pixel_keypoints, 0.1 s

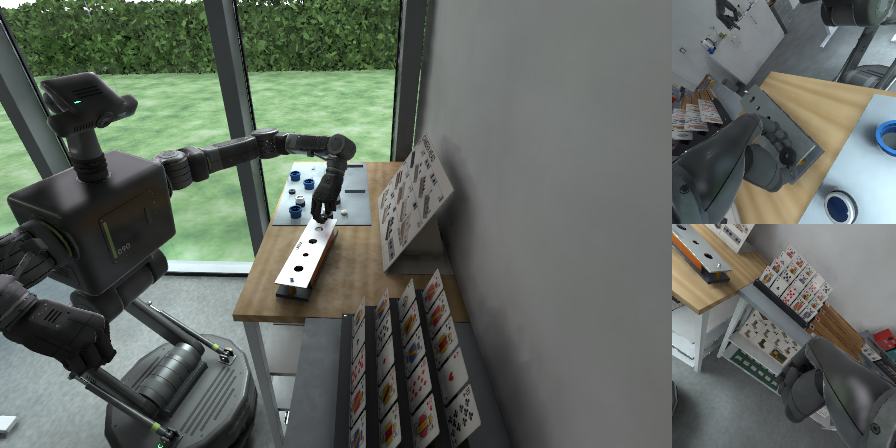R -387 223 567, 2 83 55, 100 -2 -1, 0, tips 21 44 80, 17 48 125, 6 43 74, -10 40 66, -22 39 59. L -39 -24 1102, 3 83 56, 48 -50 72, 25, tips 16 -27 124, 24 -67 125, 7 -67 124, -10 -42 56, -22 -41 51. Base. Camera 654, -3 -83 -55

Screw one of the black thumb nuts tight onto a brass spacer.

R232625500t500500500i500500500m500500500r500500500l500500500 L485437500487480505486494494t499505501i500497500m500497500r500501504l500501503 B500500500
